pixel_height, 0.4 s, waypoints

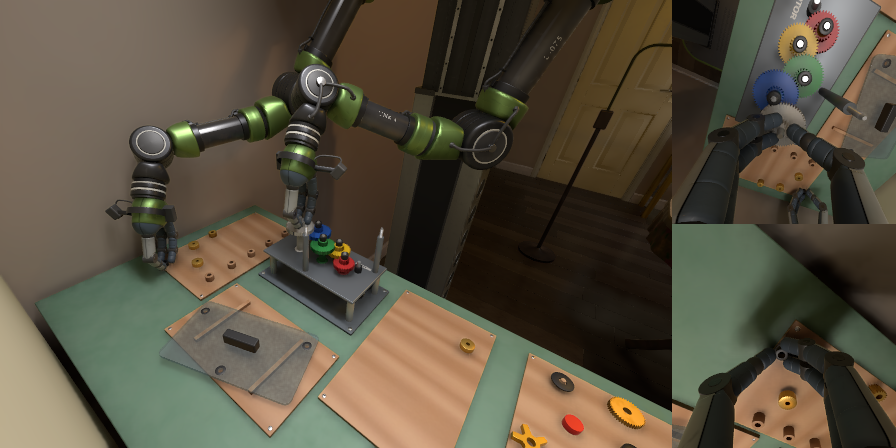R -351 444 530, -1 100 0, -6 0 100, 5, tips 0 -17 146, 12 5 146, -12 6 145. L -53 320 523, 1 100 2, -30 2 -95, 5, tips 0 11 144, 12 -10 146, -12 -12 146. Base. Camera 459, 3 53 85, 100 -6 0

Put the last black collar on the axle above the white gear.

R164258015500500500495t500507498i500498499m500497499 L299218140500500500508t500504500i500497500m500497500 B500500500
